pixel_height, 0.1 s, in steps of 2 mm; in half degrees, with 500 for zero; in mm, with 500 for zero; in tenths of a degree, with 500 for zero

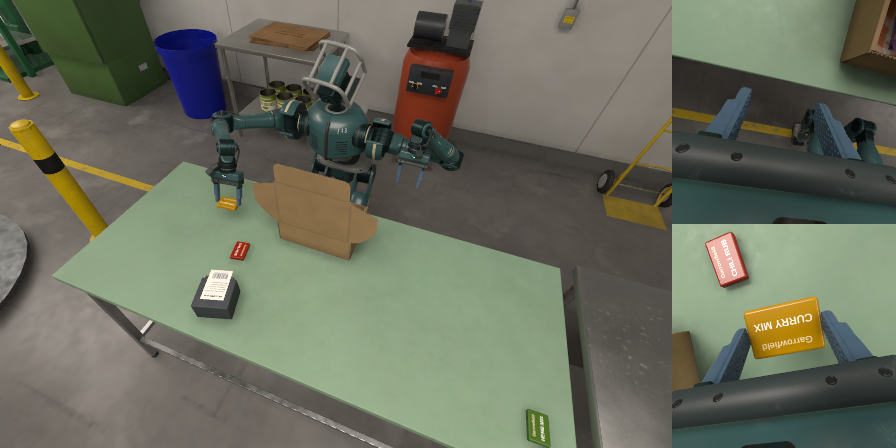R -401 905 944, -9 92 -38, -97 1 26, 79. L 301 846 1002, -13 93 -35, -93 1 36, 70. Base. Camera 1857, 2 74 68, 100 -2 0

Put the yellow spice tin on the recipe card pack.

R237193483501504500490 L407181506 B500500500
